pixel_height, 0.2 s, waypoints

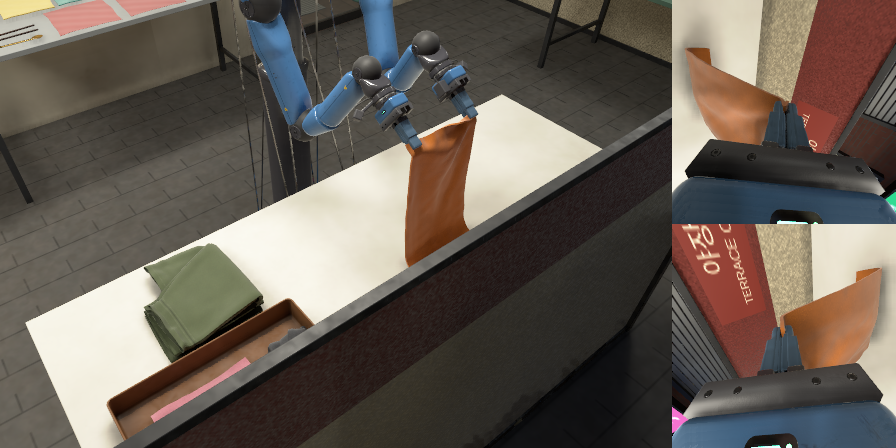R 192 847 1172, 52 55 -65, -35 83 43, 3. L 355 847 1305, 52 57 -64, 36 -82 -44, 6. Base. Camera 1246, 0 69 72, 100 0 0

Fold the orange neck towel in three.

R403147368508500506497 L458118369507500505501 B500500500
